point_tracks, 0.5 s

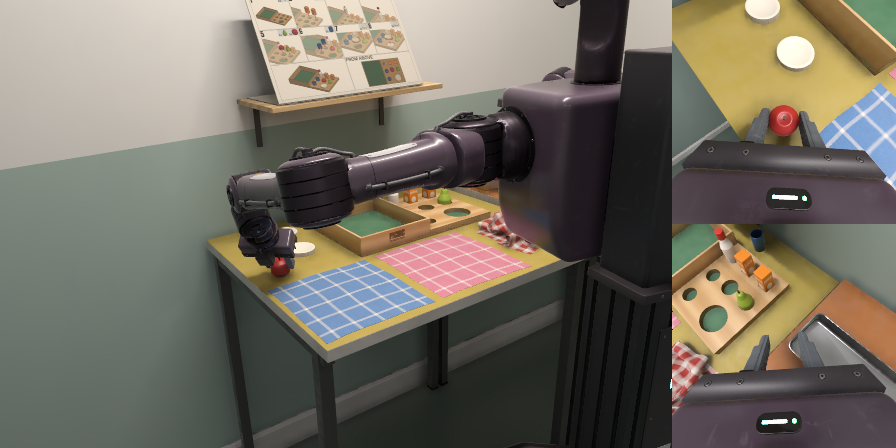R 449 -185 1609, -59 71 40, 19 -36 91, 41. L -126 86 1234, 17 48 86, 98 1 -20, 42. Base. Camera 539, -6 -93 -35
0: (518.7, 127.5, 1.561)
1: (489.8, 162.2, 1.581)
2: (488.3, 156.8, 1.637)
10: (263.7, 236.6, 1.131)
11: (292.1, 261.8, 1.228)
12: (265.5, 261.1, 1.240)
base: (0.000, 0.000, 0.000)

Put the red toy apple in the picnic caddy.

0: (518.6, 127.6, 1.561)
1: (489.7, 162.2, 1.582)
2: (488.3, 156.8, 1.637)
10: (264.6, 224.3, 1.125)
11: (292.5, 250.7, 1.222)
12: (266.8, 250.1, 1.234)
